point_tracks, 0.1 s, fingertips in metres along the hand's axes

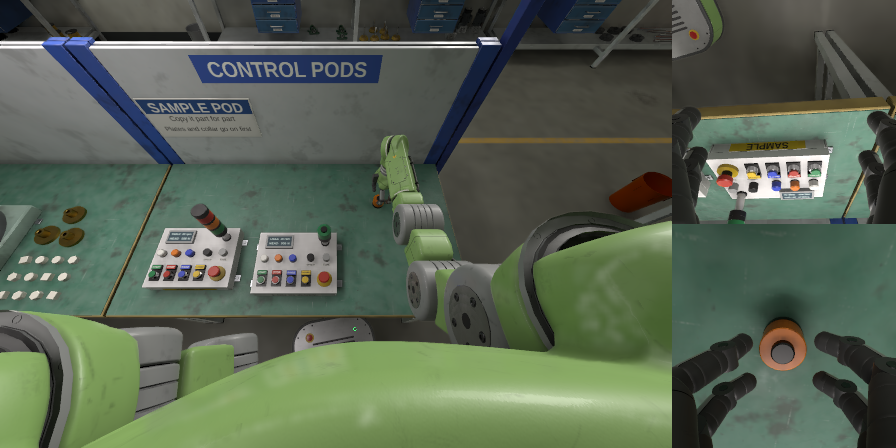R 185 -120 934, 0 47 88, 17 87 -46, 48, tips 18 -32 147, 18 32 147, -18 32 147, -18 -32 147. L -587 349 555, 3 16 99, -99 -9 5, 126, tips 18 74 147, 18 -74 147, -18 -74 147, -18 74 147. Base. Head -10 62. Camera 838, 0 -47 -88
0: (385.2, 175.3, 0.828)
1: (377.3, 187.6, 0.950)
2: (381.6, 200.9, 0.918)
3 thumb: (0.018, -0.032, 0.147)
4 index: (0.018, 0.032, 0.147)
5 middle: (-0.018, 0.032, 0.147)
6 ring: (-0.018, -0.032, 0.147)
10: (31.8, 392.1, 0.437)
11: (70.4, 360.0, 0.559)
12: (126.1, 367.3, 0.552)
13 thumb: (0.018, 0.074, 0.147)
14 index: (0.018, -0.074, 0.147)
15 middle: (-0.018, -0.074, 0.147)
16 ring: (-0.018, 0.074, 0.147)
base: (0.000, 0.000, 0.000)
head: (-0.176, 1.082)

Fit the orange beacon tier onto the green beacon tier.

0: (384.8, 176.8, 0.836)
1: (377.0, 188.8, 0.957)
2: (381.3, 202.1, 0.926)
10: (31.9, 392.1, 0.437)
11: (70.5, 360.0, 0.559)
12: (126.2, 367.2, 0.552)
